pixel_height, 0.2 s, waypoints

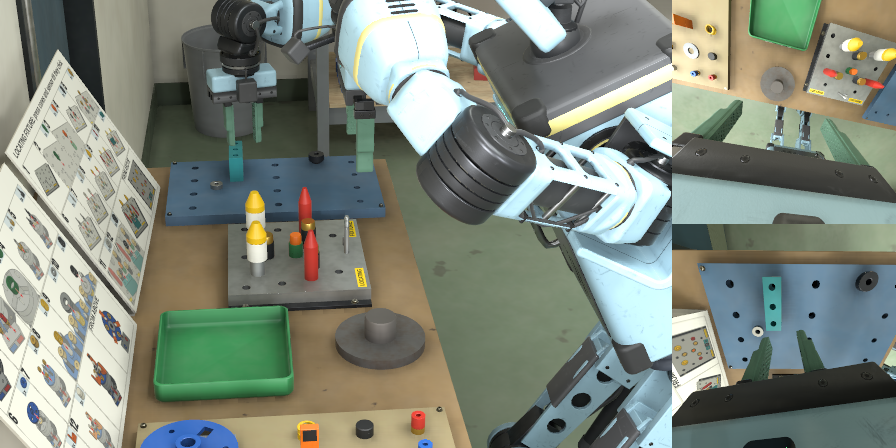R -163 768 1797, 0 100 -1, 95 0 31, 36. L 28 574 1320, 0 100 0, -9 0 100, 110. Base. Camera 855, 0 46 89, 100 0 0

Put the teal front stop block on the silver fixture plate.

R237133080500517500500 B500500500
